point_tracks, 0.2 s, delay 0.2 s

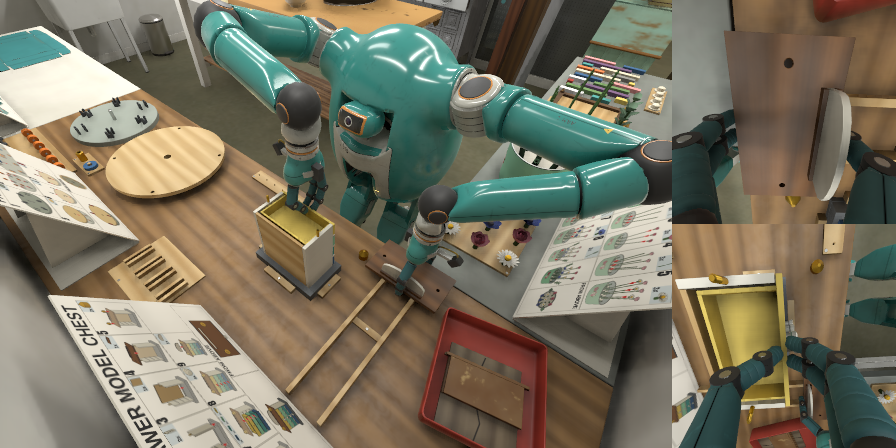R -63 -40 681, -2 64 77, 65 -57 49, 0, tips 0 -9 145, 12 9 147, -12 9 146. L 184 118 742, -1 66 76, -65 57 -50, 99, tips 0 59 146, 12 -57 147, -12 -56 147. Base. Camera 668, 1 -65 -76
0: (302.6, 161.6, 0.589)
1: (302.7, 207.5, 0.676)
2: (309.3, 202.4, 0.686)
3: (0.000, -0.009, 0.145)
4: (0.012, 0.009, 0.147)
5: (-0.012, 0.009, 0.146)
10: (423.4, 242.0, 0.651)
11: (398.4, 289.5, 0.712)
12: (424.8, 257.2, 0.771)
13: (0.000, 0.059, 0.146)
14: (0.012, -0.057, 0.147)
15: (-0.012, -0.056, 0.147)
base: (0.000, 0.000, 0.000)

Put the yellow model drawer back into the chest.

0: (302.5, 159.8, 0.586)
1: (301.4, 207.1, 0.671)
2: (310.3, 200.3, 0.685)
3: (0.000, -0.013, 0.145)
4: (0.012, 0.013, 0.147)
5: (-0.012, 0.013, 0.147)
10: (429.7, 218.7, 0.597)
11: (404.0, 270.0, 0.661)
12: (428.5, 241.0, 0.713)
13: (0.000, 0.042, 0.147)
14: (0.012, -0.043, 0.148)
15: (-0.012, -0.041, 0.148)
